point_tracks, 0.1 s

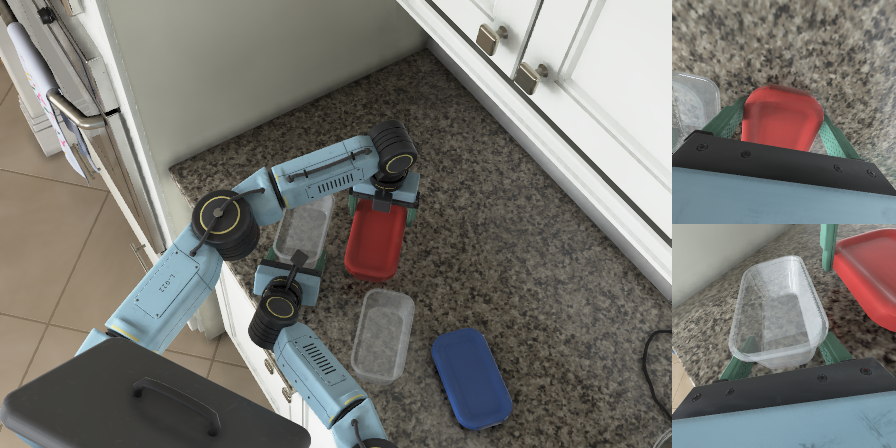R -69 54 1347, 16 -51 84, 98 20 -6, 77. L 86 -19 1360, -3 51 86, 98 20 -9, 97. Camera 1198, 4 -52 -85
0: (284.2, 289.2, 1.246)
1: (273.3, 246.3, 1.350)
2: (323.4, 256.8, 1.344)
10: (386.1, 177.0, 1.257)
11: (410.9, 219.0, 1.355)
12: (350.4, 206.9, 1.365)

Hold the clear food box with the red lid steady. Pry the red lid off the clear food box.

0: (284.1, 289.6, 1.248)
1: (275.6, 247.3, 1.352)
2: (320.7, 256.7, 1.346)
10: (386.4, 183.6, 1.275)
11: (408.5, 224.1, 1.373)
12: (353.8, 213.2, 1.383)
